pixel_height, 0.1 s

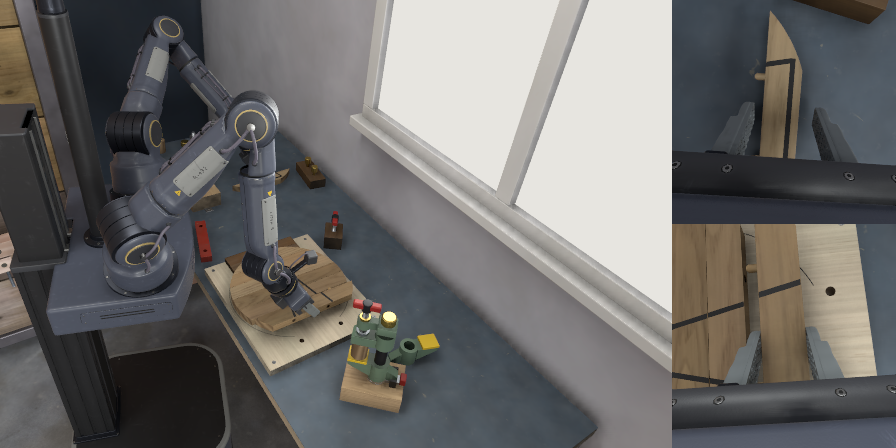R 18 958 901, 47 83 31, 54 0 -84, 40. L -152 965 1492, 33 91 25, 60 0 -80, 56. Base. Camera 1020, 5 61 79, 100 -9 0

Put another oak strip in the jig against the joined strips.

R308305060500500500460 L264171055 B500500500
